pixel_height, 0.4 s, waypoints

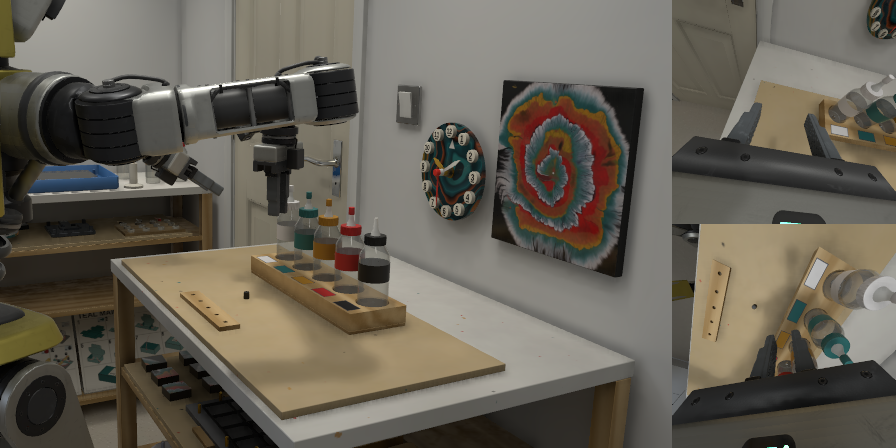R -99 274 1392, 0 100 0, 39 0 92, 22. L -258 275 1606, 72 57 40, 50 -1 -87, 61. Base. Camera 448, 1 21 98, 100 -3 0

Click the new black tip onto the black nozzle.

R243273058500500501500 L210186172 B500500500
